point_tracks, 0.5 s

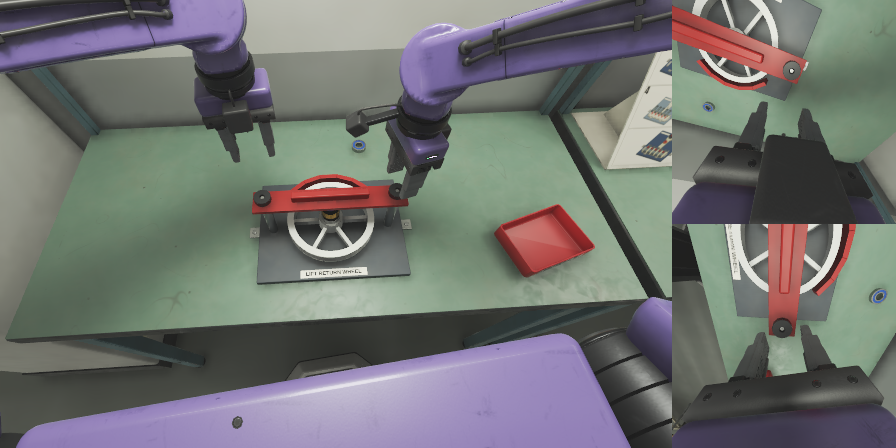R 113 -78 538, -1 49 87, -30 -83 46, 46. L -136 -123 513, 0 48 88, -98 19 -11, 46. Base. Head -9 61. Camera 596, 0 -48 -87
0: (417.9, 123.8, 0.433)
1: (409.3, 192.7, 0.522)
2: (393.8, 162.8, 0.553)
10: (230.1, 83.1, 0.408)
11: (231.1, 150.8, 0.510)
12: (271.7, 144.1, 0.517)
base: (0.000, 0.000, 0.000)
head: (-0.158, 1.065)

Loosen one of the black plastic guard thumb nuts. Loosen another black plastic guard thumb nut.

0: (418.2, 123.8, 0.433)
1: (409.6, 192.6, 0.522)
2: (394.0, 162.8, 0.553)
10: (238.0, 118.6, 0.415)
11: (248.1, 162.0, 0.533)
12: (267.5, 188.1, 0.507)
